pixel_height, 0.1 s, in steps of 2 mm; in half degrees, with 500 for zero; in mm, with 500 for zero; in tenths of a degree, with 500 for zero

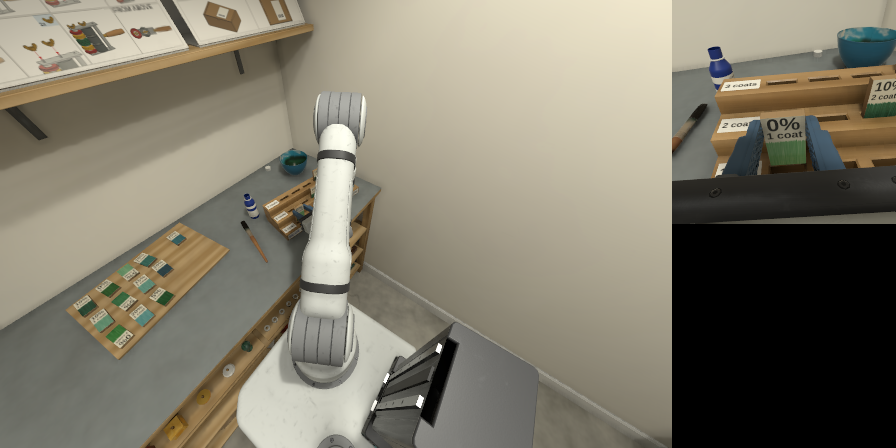R -138 632 605, -67 25 70, 72 0 69, 39. Base. Camera 1574, 0 76 65, 100 0 0

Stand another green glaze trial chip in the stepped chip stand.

R300210468500500500491 B500500500
